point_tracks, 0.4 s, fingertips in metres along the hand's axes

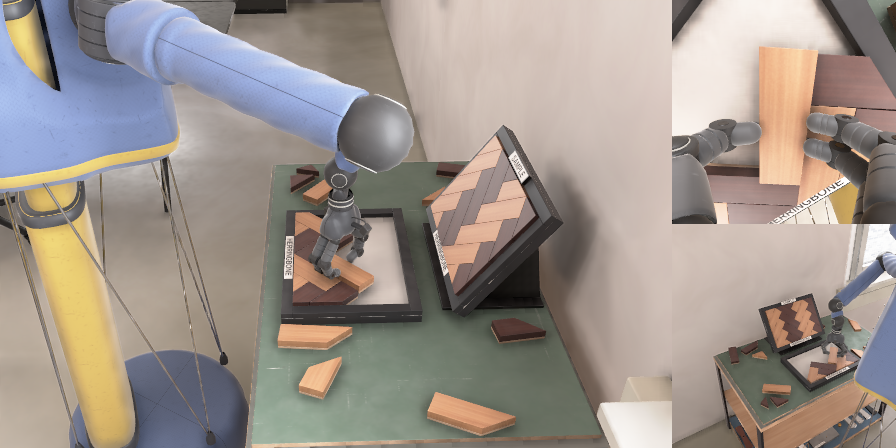R 13 105 1693, 1 83 55, -69 41 -60, 45, tips 0 -35 159, 15 32 160, -15 32 160. Base. Camera 1094, 0 -83 -55
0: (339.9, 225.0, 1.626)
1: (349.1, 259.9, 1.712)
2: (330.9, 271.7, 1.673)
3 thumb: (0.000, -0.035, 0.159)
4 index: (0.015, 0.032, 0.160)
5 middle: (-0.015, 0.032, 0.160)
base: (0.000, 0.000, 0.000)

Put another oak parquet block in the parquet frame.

0: (339.5, 228.3, 1.632)
1: (346.6, 264.2, 1.713)
2: (332.6, 273.3, 1.683)
3 thumb: (0.000, -0.024, 0.154)
4 index: (0.015, 0.023, 0.157)
5 middle: (-0.015, 0.023, 0.157)
